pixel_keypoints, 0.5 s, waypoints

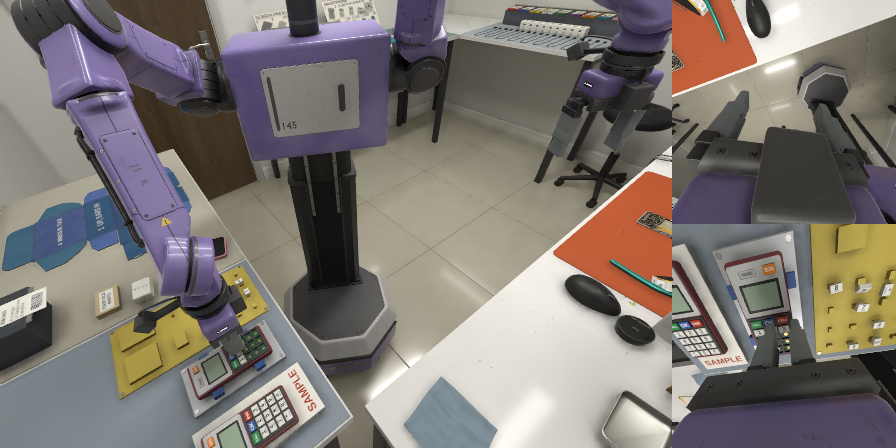R -185 209 559, 8 74 67, -57 -52 63, 20. L 446 -142 556, 7 74 67, -99 13 -3, 94. Base. Camera 559, -7 -74 -67

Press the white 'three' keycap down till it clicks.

R373613538 L784273500 B500500500
